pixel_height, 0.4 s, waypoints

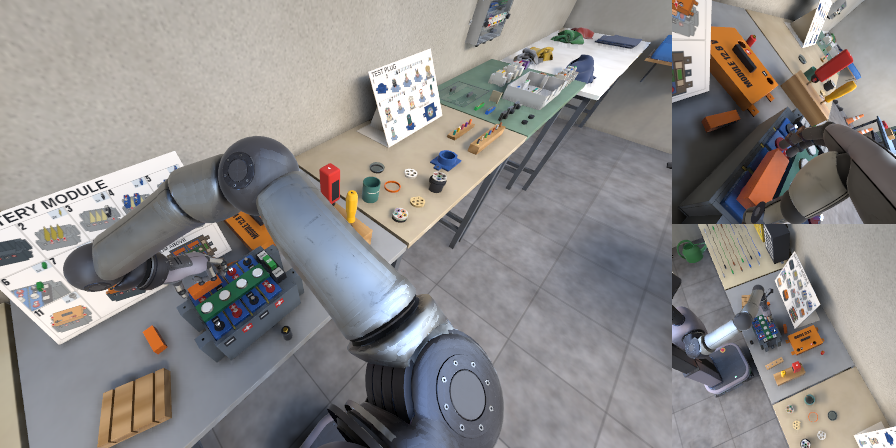R -283 506 282, 1 100 -1, 73 0 69, 68, tips 12 -1 105, 20 80 105, 6 80 105, -8 34 55. Base. Head -48 49. Camera 641, 0 75 66, 100 0 0

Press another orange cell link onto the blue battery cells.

R204262156501511500504t500498500i500502500m500502500r500500500 E501500
